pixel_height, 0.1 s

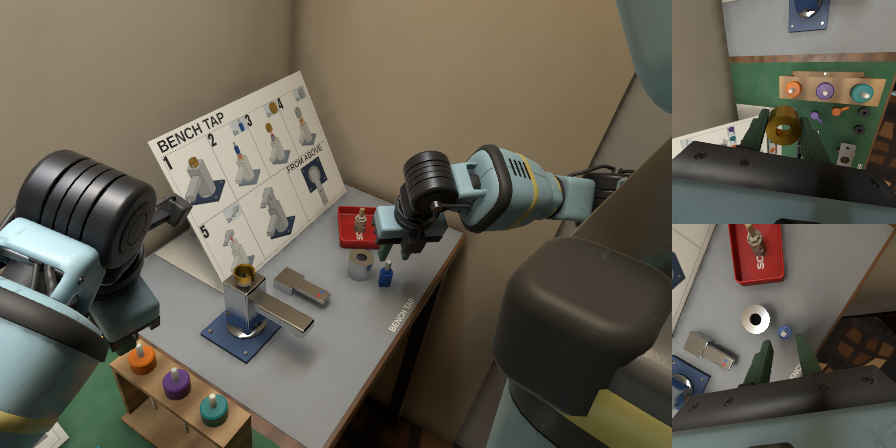R 154 562 634, -6 95 32, 98 1 18, 32. L -204 419 327, -21 95 24, 67 32 -67, 41. Base. Camera 654, 5 62 78, 100 -9 0

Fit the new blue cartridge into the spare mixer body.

R393251094494500499500 L112324235500500500490
